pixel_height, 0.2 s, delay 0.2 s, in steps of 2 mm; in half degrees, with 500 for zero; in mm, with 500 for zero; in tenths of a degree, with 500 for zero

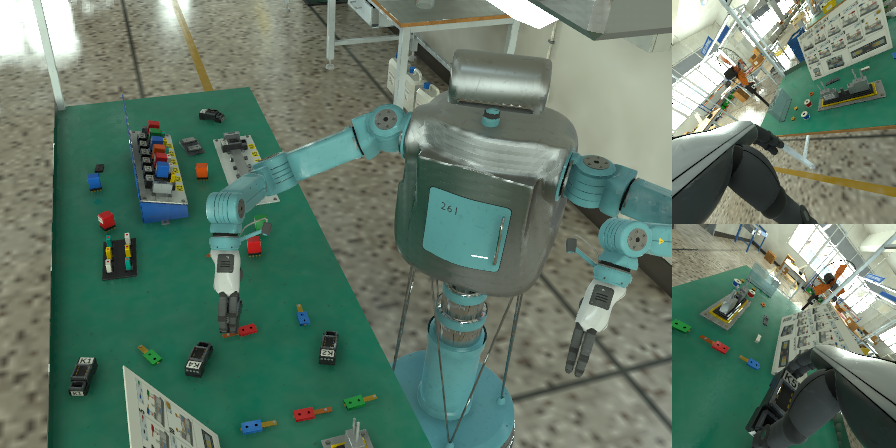R -192 1014 1062, 0 100 0, -1 0 -100, 82, tips 15 -1 124, 21 96 125, 4 96 125. L 481 919 884, 0 100 0, 45 0 89, 96, tips 15 11 123, 21 -105 124, 4 -105 125. Base. Camera 1993, 2 59 81, 100 -3 0

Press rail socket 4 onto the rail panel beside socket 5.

R206288500500520500485t501525500i499484501m500491500 L578346537t499501500i500500501m500500500 B500500500
